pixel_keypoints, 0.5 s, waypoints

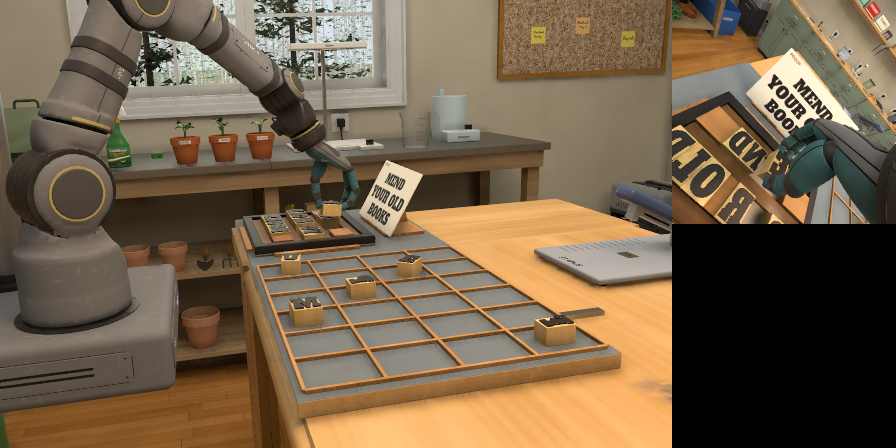R -9 -38 1116, -8 98 20, 97 3 24, 29, tips 13 18 105, 18 59 106, 4 60 105. Base. Camera 297, -4 -97 -23

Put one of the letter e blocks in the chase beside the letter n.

R501384502486482505505483501t502513497i500490498m500496499
